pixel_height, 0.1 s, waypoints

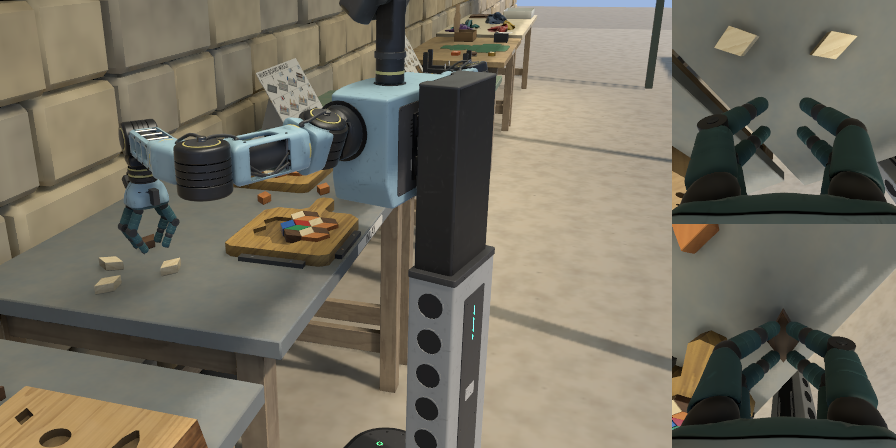R 65 615 1966, 0 100 0, 97 0 26, 5, tips 19 -11 130, 19 10 130, -19 11 130, -19 -13 130. L -389 558 1396, 0 100 0, 77 0 64, 32, tips 18 24 132, 19 -24 131, -19 -24 131, -19 23 131. Base. Camera 672, 0 35 94, 100 1 0

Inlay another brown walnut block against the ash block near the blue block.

R350175087500491500495t500507497i500488495m500489496r500510496 L150241114499500500499i500499500m500499500r500500500 B500500500
